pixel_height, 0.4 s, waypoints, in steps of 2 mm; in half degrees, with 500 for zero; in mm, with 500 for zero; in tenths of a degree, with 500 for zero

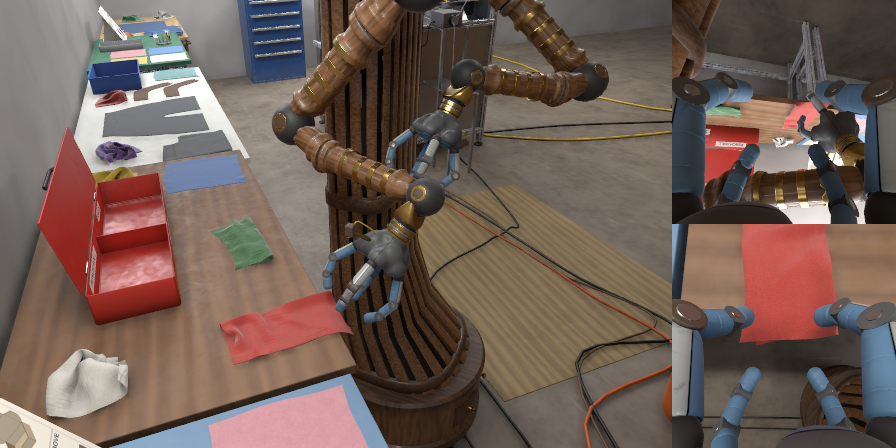R 7 713 877, -59 78 -21, 28 45 85, 96, tips 0 -57 179, 58 0 179, 0 58 179, -57 0 179. L 177 549 1139, -47 82 -33, 88 41 -25, 100, tips 0 60 179, 60 0 179, 0 -59 179, -60 0 179. Base. Camera 1599, -2 51 86, 100 3 0

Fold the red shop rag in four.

R340312426497500511499t500500500i500500500m500500500r500500500 L412179524500500500501t500500500i500500500m500500500r500500500 B500500500
